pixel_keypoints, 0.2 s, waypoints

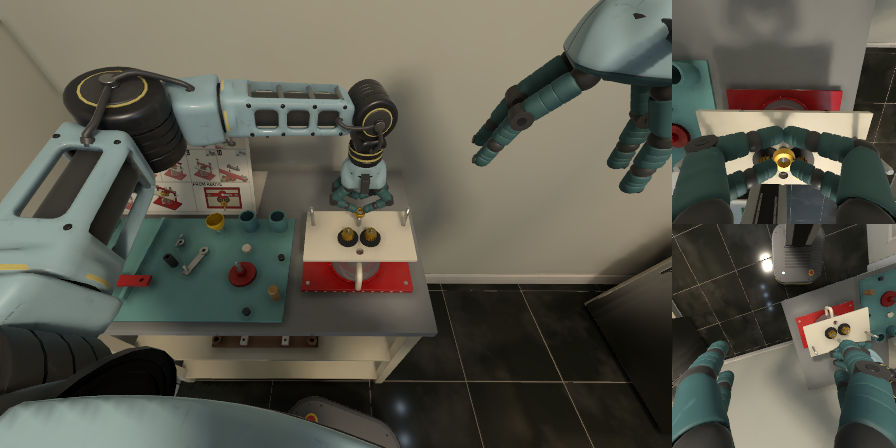R 219 -69 267, 0 63 78, -95 -23 19, 112, tips 19 -66 131, 19 66 131, -19 66 131, -19 -66 131. L 50 -36 572, -1 60 80, 100 1 0, 0, tips 19 6 109, 19 -8 109, -19 -14 109, -19 14 109. Base. Camera 585, 0 -63 -78

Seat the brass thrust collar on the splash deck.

R831170500i500500500m500500500 L525412511525477507516477508t500499500i500502498m500503498r500497498 B500500500
